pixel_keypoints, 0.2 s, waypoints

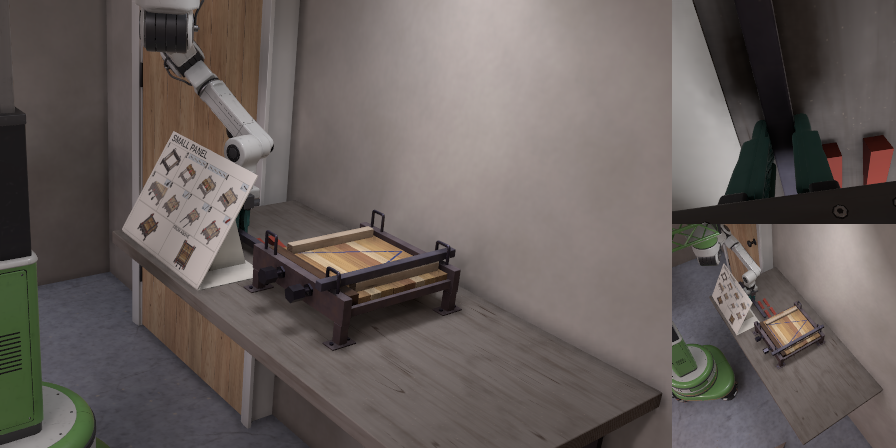R -261 20 2192, -9 93 35, 78 -15 60, 20. Base. Camera 842, 8 -93 -35

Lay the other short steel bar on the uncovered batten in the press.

R405423493400488496407487491 B500500500
